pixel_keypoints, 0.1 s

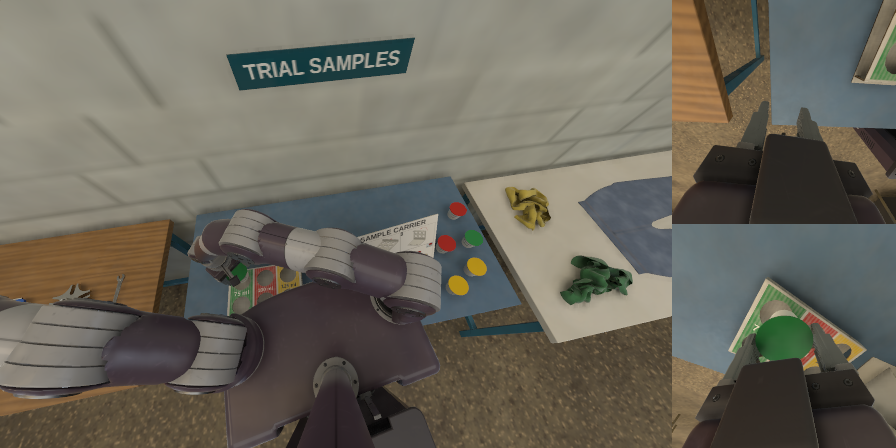R -359 175 809, 0 47 88, 59 -71 38, 74. L -536 360 709, 0 48 88, 100 -4 2, 42. Base. Camera 922, 0 -48 -88

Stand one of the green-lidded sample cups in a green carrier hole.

R382561493387590496406563491 L302666500 B500500500
